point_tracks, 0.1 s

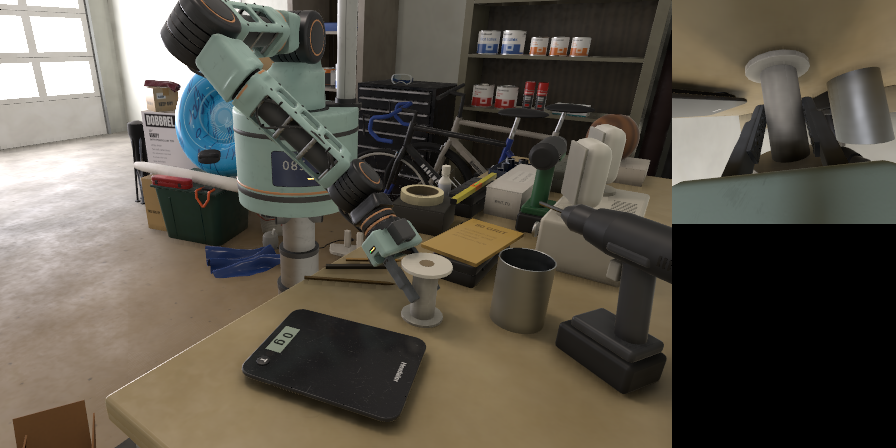R 146 117 730, 49 80 -35, 79 -22 57, 39. Camera 424, 1 -93 -38
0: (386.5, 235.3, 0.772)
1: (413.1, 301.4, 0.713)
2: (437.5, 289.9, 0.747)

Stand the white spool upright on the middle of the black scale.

0: (383.9, 219.6, 0.754)
1: (411.2, 285.5, 0.696)
2: (433.2, 276.6, 0.723)
